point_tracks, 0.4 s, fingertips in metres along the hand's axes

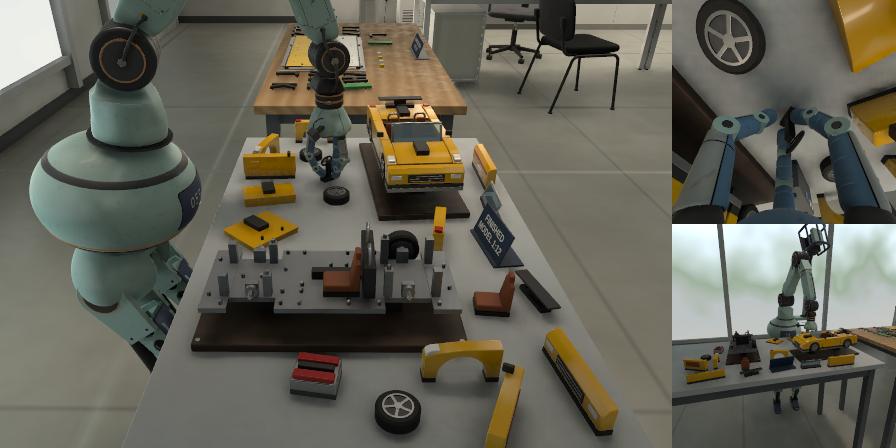R -13 -121 1272, 1 87 49, -63 -38 68, 19, tips 0 -18 147, 15 9 147, -15 9 147. Base. Camera 550, 0 -87 -49
0: (328.6, 117.4, 1.213)
1: (334.8, 171.6, 1.259)
2: (323.9, 166.2, 1.285)
3 thumb: (0.000, -0.018, 0.147)
4 index: (0.015, 0.009, 0.147)
5 middle: (-0.015, 0.009, 0.147)
base: (0.000, 0.000, 0.000)

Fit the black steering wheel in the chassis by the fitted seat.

0: (328.6, 117.4, 1.213)
1: (332.7, 170.5, 1.264)
2: (325.9, 167.2, 1.280)
3 thumb: (0.000, -0.010, 0.147)
4 index: (0.009, 0.006, 0.147)
5 middle: (-0.010, 0.006, 0.147)
